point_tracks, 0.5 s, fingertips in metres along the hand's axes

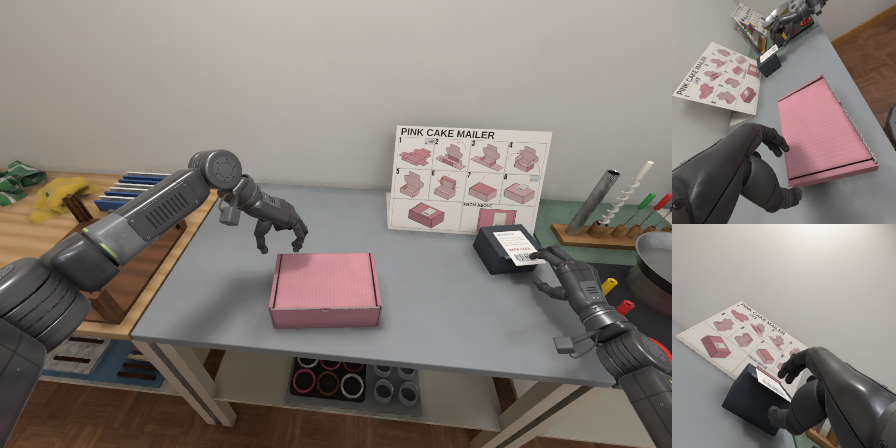R 465 104 690, -9 -11 99, -6 -99 -11, 41, tips 15 19 124, 24 75 126, 6 75 125, -10 40 66, -22 39 60. L -123 50 667, -9 75 65, -96 12 -26, 52, tips 15 -13 125, 24 -80 126, 7 -80 125, -10 -41 66, -21 -39 60. Base. Head -3 39. Camera 1381, 0 -75 -67
0: (584.7, 284.3, 0.571)
1: (537.0, 281.0, 0.694)
2: (537.5, 255.0, 0.687)
3 thumb: (0.015, 0.019, 0.124)
4 index: (0.024, 0.075, 0.126)
5 middle: (0.006, 0.075, 0.125)
6 ring: (-0.010, 0.040, 0.066)
7 little: (-0.022, 0.039, 0.060)
10: (277.4, 202.5, 0.589)
11: (262.8, 247.9, 0.657)
12: (295.6, 243.4, 0.676)
13 thumb: (0.015, -0.013, 0.125)
14 index: (0.024, -0.080, 0.126)
15 middle: (0.007, -0.080, 0.125)
16 ring: (-0.010, -0.041, 0.066)
17 little: (-0.021, -0.039, 0.060)
base: (0.000, 0.000, 0.000)
head: (-0.051, 0.679)

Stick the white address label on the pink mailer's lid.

0: (582.8, 281.2, 0.576)
1: (535.8, 276.7, 0.698)
2: (536.1, 254.5, 0.692)
3 thumb: (0.015, 0.024, 0.124)
4 index: (0.024, 0.069, 0.126)
5 middle: (0.006, 0.071, 0.125)
7 little: (-0.021, 0.038, 0.060)
10: (277.3, 202.6, 0.589)
11: (262.9, 247.9, 0.657)
12: (295.4, 243.5, 0.676)
13 thumb: (0.015, -0.014, 0.125)
15 middle: (0.007, -0.079, 0.126)
